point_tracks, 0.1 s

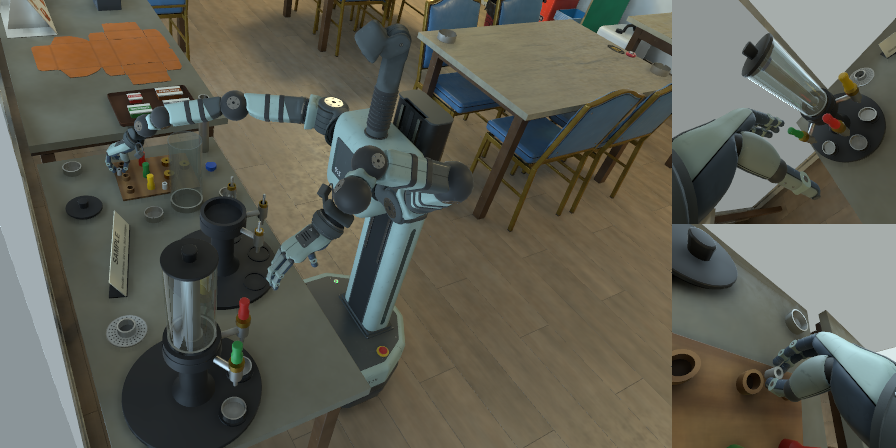R -714 -180 1795, -15 74 66, -99 -13 -9, 16, tips 12 25 104, 20 54 105, 6 53 105, -8 34 55. L -85 92 1083, -16 73 67, 84 -26 48, 81, tips 13 10 103, 18 -89 104, 3 -89 105, -11 -90 102. Base. Camera 1939, 16 -73 -66
0: (114.2, 137.7, 1.716)
1: (123.8, 169.1, 1.796)
2: (112.7, 167.6, 1.793)
3: (0.012, 0.025, 0.104)
4: (0.020, 0.054, 0.105)
5: (0.006, 0.053, 0.105)
6: (-0.008, 0.034, 0.055)
10: (298.9, 225.7, 1.003)
11: (313.8, 262.1, 1.107)
12: (269.4, 277.1, 1.059)
13: (0.013, 0.010, 0.103)
14: (0.018, -0.089, 0.104)
15: (0.003, -0.089, 0.105)
16: (-0.011, -0.090, 0.102)
base: (0.000, 0.000, 0.000)

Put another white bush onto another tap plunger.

0: (114.3, 137.7, 1.716)
1: (122.7, 168.9, 1.796)
2: (113.9, 167.7, 1.794)
3: (0.012, 0.029, 0.104)
4: (0.020, 0.050, 0.105)
5: (0.006, 0.049, 0.105)
10: (299.0, 225.6, 1.003)
11: (313.9, 262.0, 1.107)
12: (269.4, 277.0, 1.059)
